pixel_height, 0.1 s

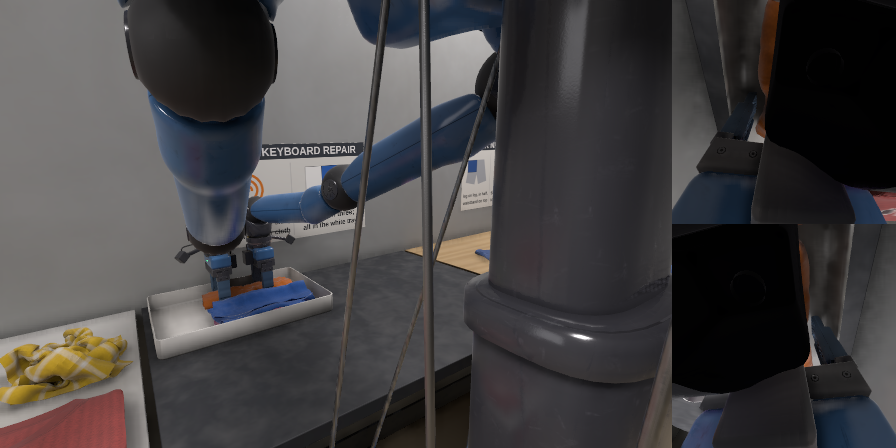R -220 368 950, 1 100 -2, -51 2 86, 74. L -319 369 892, 1 100 -2, 51 -2 -86, 74. Base. Camera 388, -1 20 98, 100 4 0

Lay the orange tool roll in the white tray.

R262287021501501500500 L221297020501500500500
